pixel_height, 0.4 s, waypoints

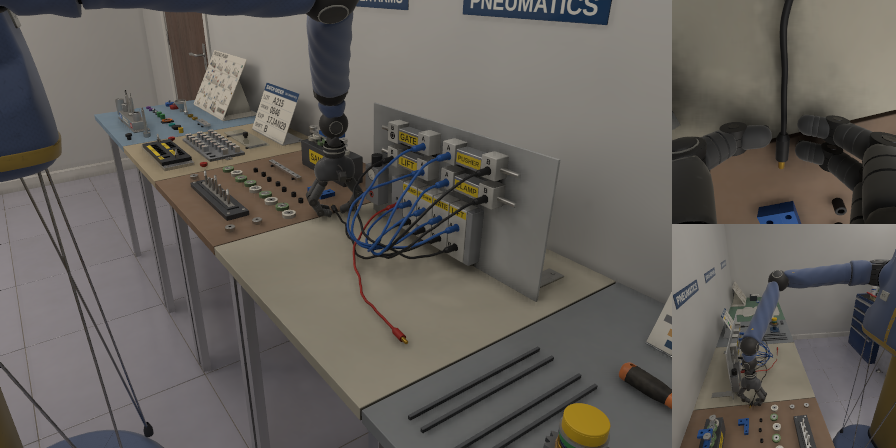R -19 637 1396, -1 100 5, -97 0 -23, 25, tips 0 -24 159, 15 23 160, -15 23 160. Base. Camera 639, -1 43 90, 100 3 0

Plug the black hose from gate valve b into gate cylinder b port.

R334211003504500501501t500499500i500501500m500501500 B500500500
